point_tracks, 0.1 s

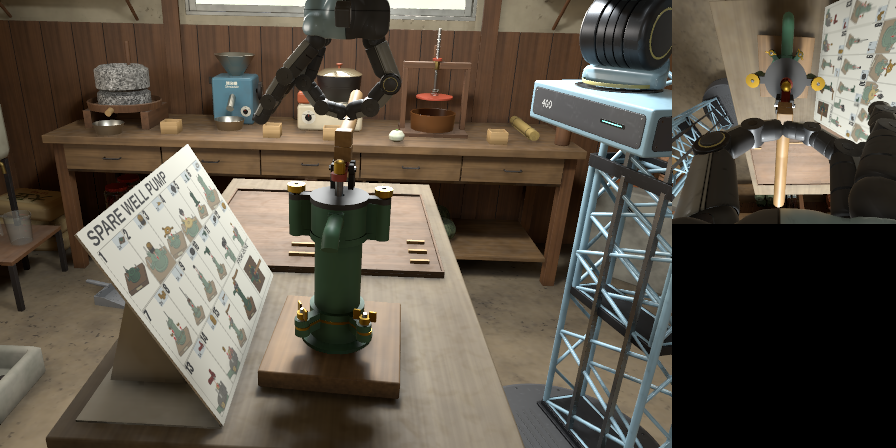R 13 -151 780, -1 93 37, -99 -6 11, 0, tips 0 -13 158, 30 113 166, 0 7 160, -30 117 164. Base. Camera 1392, 2 -93 -37
0: (345.9, 25.2, 0.736)
1: (351.0, 115.9, 0.779)
2: (336.9, 115.3, 0.782)
3: (0.000, -0.013, 0.158)
4: (0.030, 0.113, 0.166)
5: (0.000, 0.007, 0.160)
6: (-0.030, 0.117, 0.164)
base: (0.000, 0.000, 0.000)

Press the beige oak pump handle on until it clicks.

0: (344.7, 32.4, 0.741)
1: (349.9, 122.1, 0.784)
2: (335.9, 121.6, 0.786)
3: (0.000, -0.011, 0.157)
4: (0.030, 0.111, 0.168)
5: (0.000, 0.004, 0.158)
6: (-0.030, 0.114, 0.166)
